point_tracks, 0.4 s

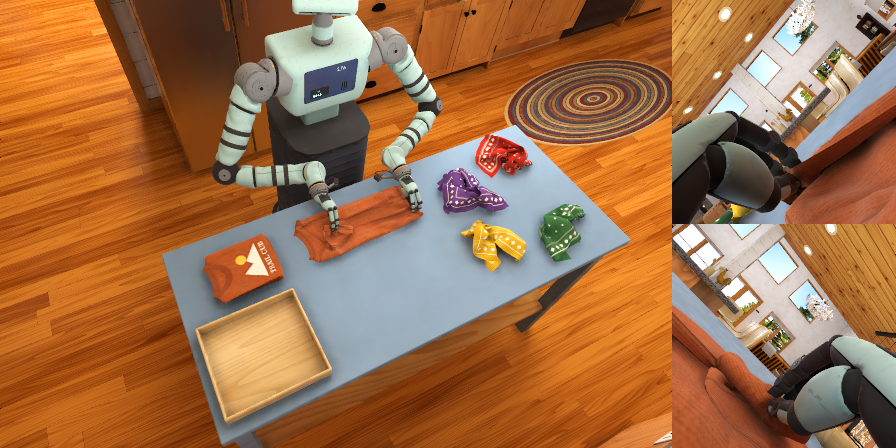R -5 8 1484, 21 94 27, 29 20 -94, 0, tips 11 38 102, 17 46 105, 3 47 105. L 269 -53 1541, 27 92 29, -34 -19 92, 0, tips 12 -38 102, 22 -45 105, 3 -46 104. Base. Camera 2098, 3 -57 -82
0: (325.8, 190.6, 1.452)
1: (332.6, 224.7, 1.493)
2: (334.3, 226.0, 1.474)
3: (0.011, 0.038, 0.102)
4: (0.017, 0.046, 0.105)
5: (0.003, 0.047, 0.105)
10: (405.4, 174.4, 1.507)
11: (411.6, 207.1, 1.550)
12: (414.6, 208.0, 1.532)
13: (0.012, -0.038, 0.102)
14: (0.022, -0.045, 0.105)
15: (0.003, -0.046, 0.104)
base: (0.000, 0.000, 0.000)

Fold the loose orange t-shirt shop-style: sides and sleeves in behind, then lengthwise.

0: (325.9, 190.7, 1.451)
1: (332.6, 224.7, 1.494)
2: (334.6, 226.2, 1.472)
3: (0.013, 0.025, 0.103)
4: (0.017, 0.055, 0.105)
5: (0.003, 0.058, 0.105)
10: (405.5, 174.5, 1.506)
11: (411.5, 207.1, 1.551)
12: (415.0, 208.2, 1.530)
13: (0.013, -0.025, 0.104)
14: (0.019, -0.054, 0.105)
15: (0.003, -0.058, 0.105)
